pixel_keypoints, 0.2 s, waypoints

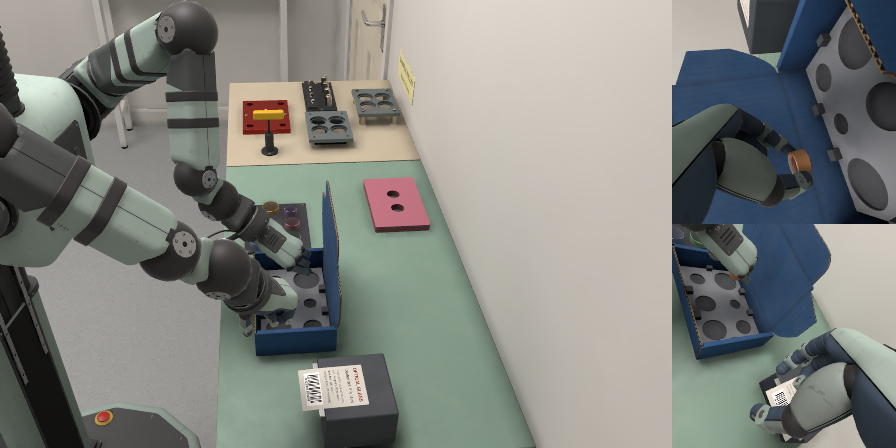R -106 145 936, -22 72 66, 77 -28 57, 22, tips 13 15 104, 13 63 105, 6 37 63, -9 34 55. L -62 77 1182, 44 35 83, -68 -47 56, 10, tips 13 -23 104, 13 -54 105, 5 -38 53, -9 -36 47. Base. Camera 878, 3 -79 -61

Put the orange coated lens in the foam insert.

R440563500415654501437640498i500499500m500500500r500500500 L434557502467585496474594499t501489497i501510497m500500501r500500501 B500500500
